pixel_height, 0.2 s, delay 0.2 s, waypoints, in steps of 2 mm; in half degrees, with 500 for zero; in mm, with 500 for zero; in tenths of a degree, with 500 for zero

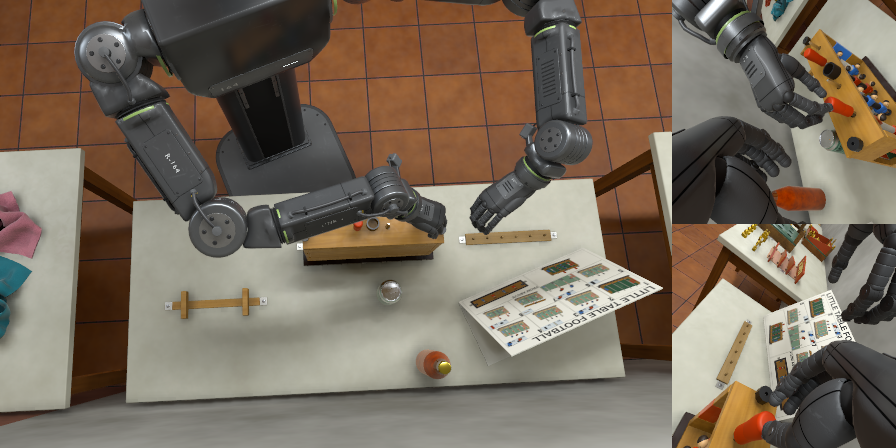R 181 1023 236, 0 100 0, 98 0 -20, 14, tips 12 28 104, 19 53 106, 3 55 105, -11 55 103, -24 58 93. L 303 952 227, 13 94 -31, 93 0 38, 50, tips 13 -8 105, 18 -70 105, 3 -71 105, -11 -71 102, -23 -73 92. Base. Camera 1946, 0 98 21, 100 0 0

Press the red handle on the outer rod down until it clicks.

R422216463500500500521t501488500i499510500m500507501r500509499l501507499 L491212497500500500501t501500500i500500500m500500500r500500500l500500500 B500500500
